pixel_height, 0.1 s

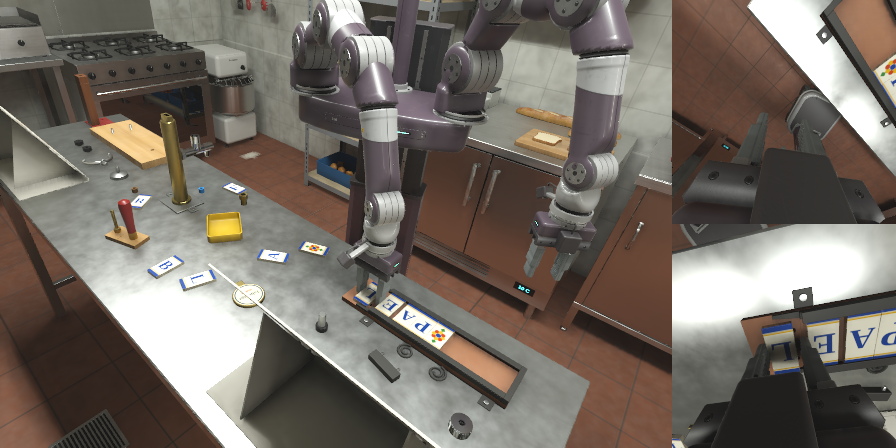R 117 612 652, 0 100 1, 75 1 -66, 43. L 451 496 614, 0 100 1, -99 0 12, 43. Base. Camera 639, 3 55 83, 100 -6 0

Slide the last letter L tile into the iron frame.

R381297027500500500500 L542269143500500500500 B500500500
